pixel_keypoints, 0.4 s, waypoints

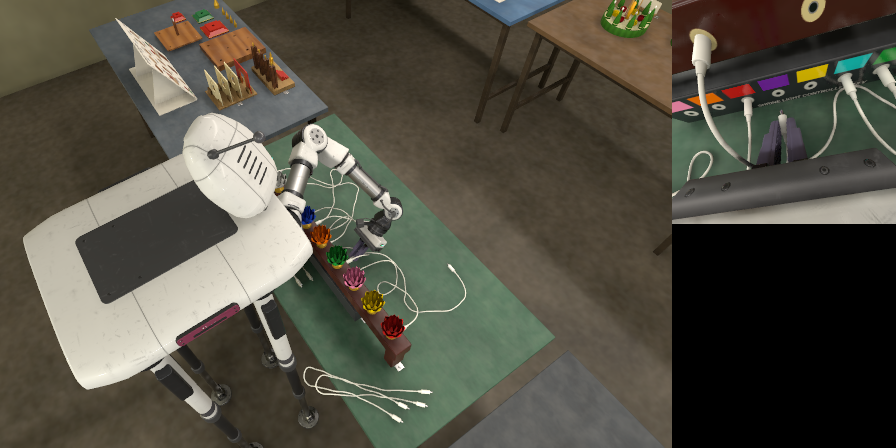R 65 114 1630, -56 74 37, -56 -67 49, 9. Base. Camera 2248, -2 -57 -82

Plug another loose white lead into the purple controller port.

R537511501519550503516545500 B500500500
